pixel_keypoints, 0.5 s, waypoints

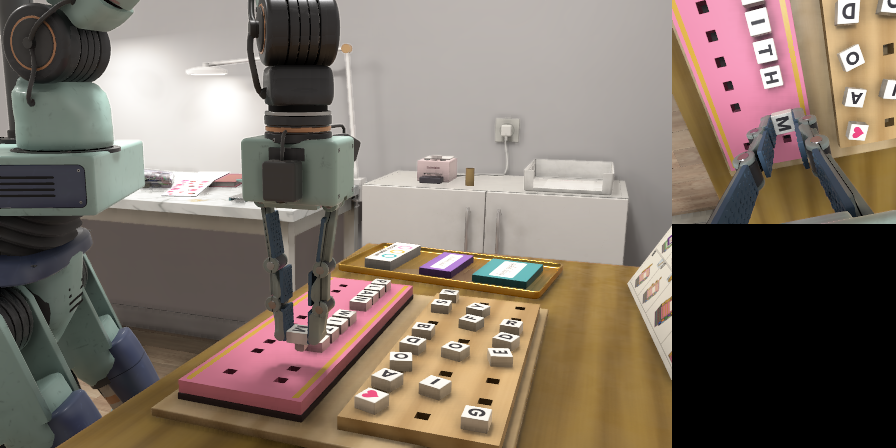R -36 96 677, 0 98 21, 95 7 -31, 22. Base. Camera 307, 0 -98 -20

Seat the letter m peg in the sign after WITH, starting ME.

R455468493441642491471647492 B500500500
